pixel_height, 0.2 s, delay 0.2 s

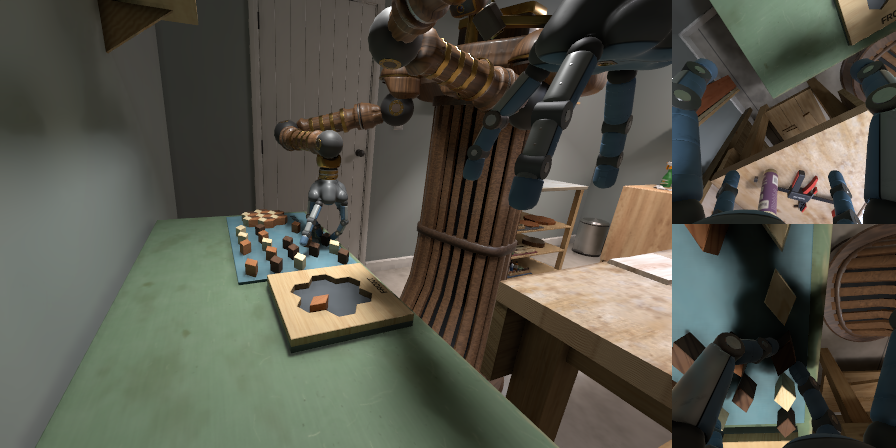R -16 331 948, 0 100 0, 90 0 -43, 26, tips 0 -23 179, 146 0 157, 0 23 180, -146 0 158. L 246 43 314, 0 100 0, -59 0 81, 195, tips 0 110 179, 110 0 179, 0 -110 179, -110 0 179. Base. Camera 377, 1 30 95, 100 -4 0

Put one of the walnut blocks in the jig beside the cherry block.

R326228060500500500485t500501499i492500507m500497498r508500506 L573180335500500500500
